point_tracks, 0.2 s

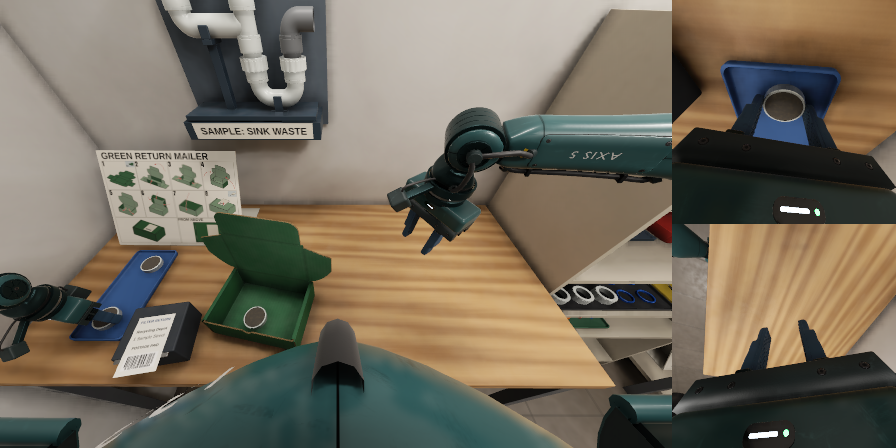R 160 29 438, -4 64 77, -56 -65 51, 40. L -582 232 561, 4 54 84, -98 -12 13, 56. Base. Head 0 45. Camera 584, 0 -71 -71
0: (442.1, 192.6, 0.346)
1: (428.5, 248.9, 0.423)
2: (405.7, 227.8, 0.453)
10: (49.6, 304.4, 0.460)
11: (90.1, 312.9, 0.566)
12: (115.9, 318.2, 0.557)
base: (0.000, 0.000, 0.000)
head: (0.006, 0.785)

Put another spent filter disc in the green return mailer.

10: (49.6, 304.3, 0.460)
11: (90.9, 312.9, 0.566)
12: (115.1, 317.9, 0.557)
